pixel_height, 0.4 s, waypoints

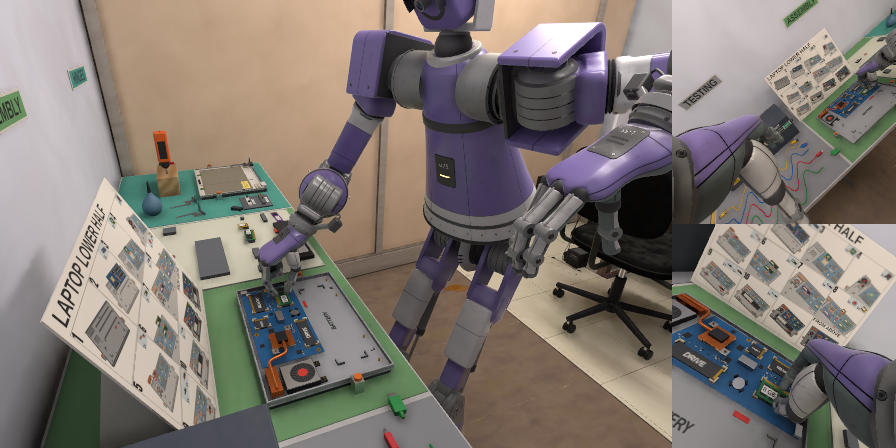R -121 495 720, 1 100 -7, -93 -2 -37, 5, tips 16 33 123, 16 60 124, 7 45 64, -10 43 56. L 246 212 381, 0 100 0, 98 0 19, 96, tips 15 12 123, 21 -106 124, 4 -106 125, -13 -107 122. Base. Camera 528, 0 43 90, 100 1 0

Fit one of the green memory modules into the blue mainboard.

R280294020500500500495t501509497i501492497m500499500r500500501 L563249317
